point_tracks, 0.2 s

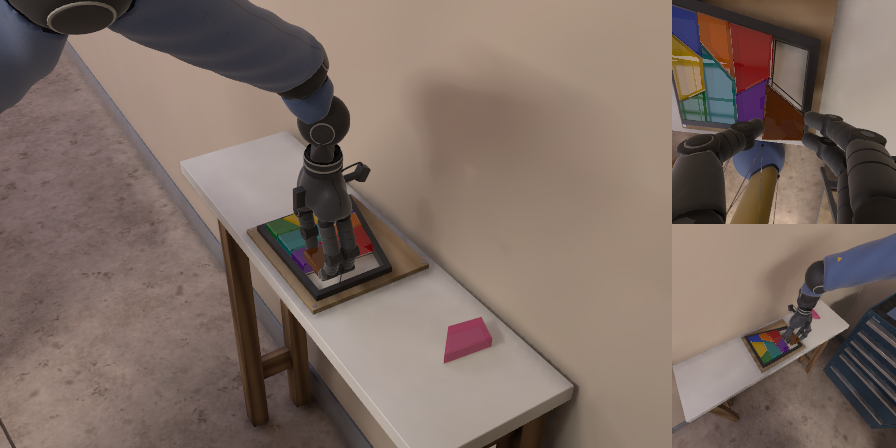R -23 50 1224, -2 76 65, 50 57 -65, 49, tips 0 -37 176, 15 35 178, -15 35 178. Base. Camera 820, -3 -82 -58
0: (321.8, 197.0, 1.145)
1: (311.3, 240.7, 1.246)
2: (331.4, 265.5, 1.201)
3: (0.000, -0.037, 0.176)
4: (0.015, 0.035, 0.178)
5: (-0.015, 0.035, 0.178)
base: (0.000, 0.000, 0.000)

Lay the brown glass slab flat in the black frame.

0: (322.3, 197.0, 1.145)
1: (313.9, 243.3, 1.241)
2: (329.6, 262.7, 1.205)
3: (0.000, -0.014, 0.169)
4: (0.015, 0.017, 0.173)
5: (-0.015, 0.017, 0.173)
